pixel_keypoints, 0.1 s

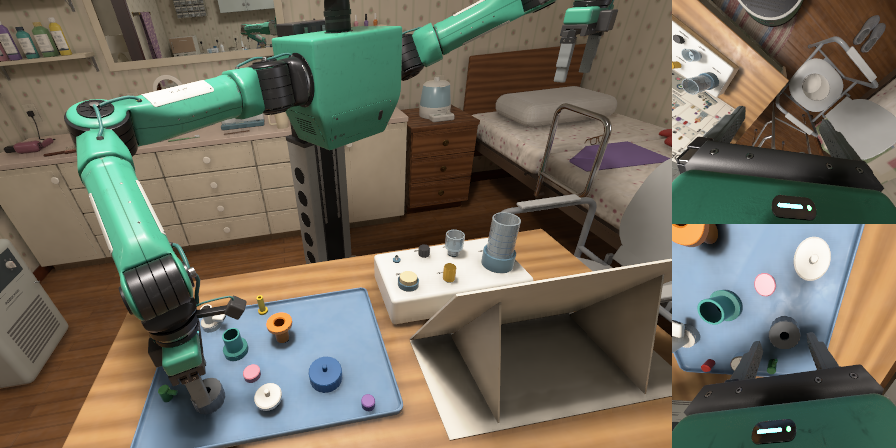R -227 261 588, 7 84 53, 39 47 -79, 66. L 517 -333 763, 8 84 53, 78 -38 49, 110. Base. Camera 579, -8 -84 -53

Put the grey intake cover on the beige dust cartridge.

R343659501 L752175500748264500721279500 B500500500
